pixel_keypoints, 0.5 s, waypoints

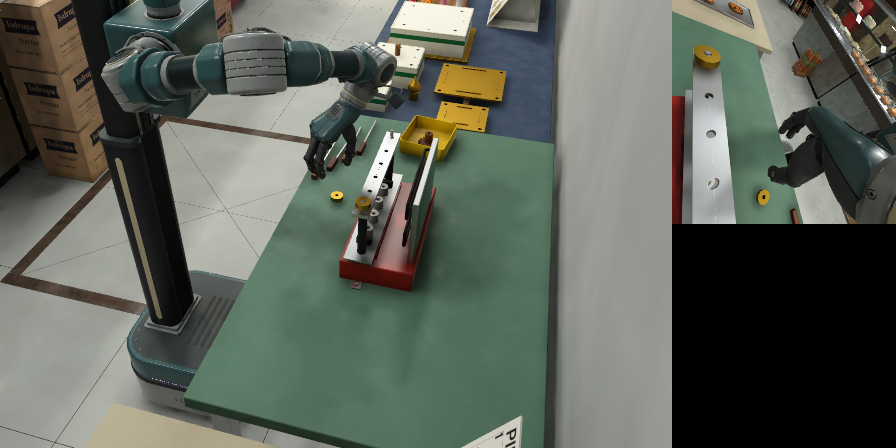R -5 -123 1311, -1 76 65, -83 36 -43, 54, tips 15 12 124, 24 81 126, 6 82 125, -10 40 66, -21 39 60. Base. Camera 918, 1 -76 -65

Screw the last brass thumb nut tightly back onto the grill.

R498353556498407562496439542t499499500i500500500m500500500r500500500l499500500 B500500500
